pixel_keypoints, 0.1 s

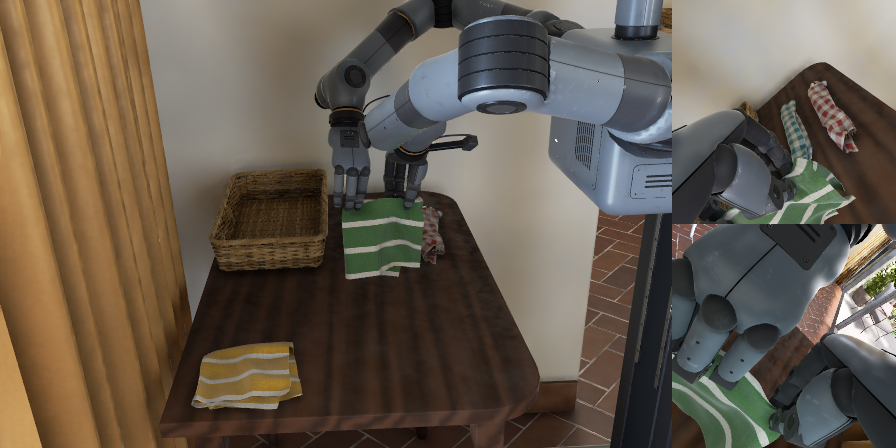R 33 -40 1249, -6 88 47, 7 47 -88, 0, tips 15 34 123, 24 49 124, 6 50 126, -13 48 121. L 132 -42 1251, -4 89 46, 8 46 -88, 0, tips 16 -42 122, 25 -59 124, 6 -59 125, -13 -56 122. Base. Camera 648, -4 -92 -40

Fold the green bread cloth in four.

R521375500515463500516470500t505532486i498481491m500489494r499501500 L577373500571467502570462498t505475487i499514494m500511495r500502499 B500500500
